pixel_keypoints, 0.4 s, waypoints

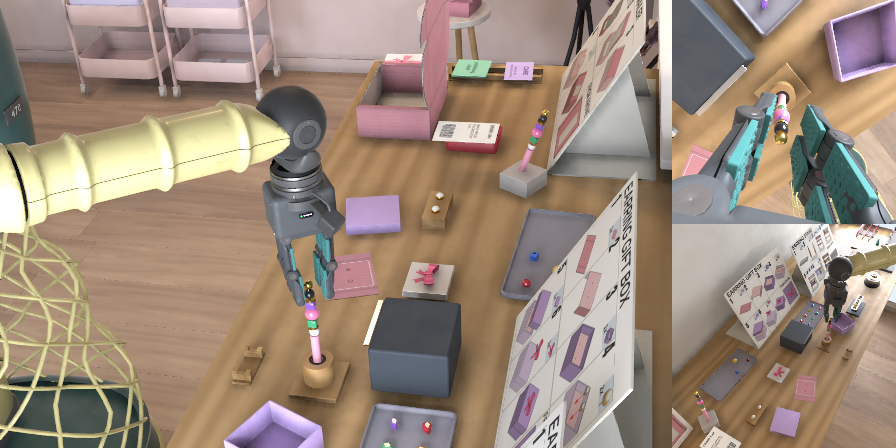R -34 74 1297, 9 84 54, -95 23 -21, 26. Camera 945, -8 -84 -54

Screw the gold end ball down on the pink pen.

R465463500489571504460590496
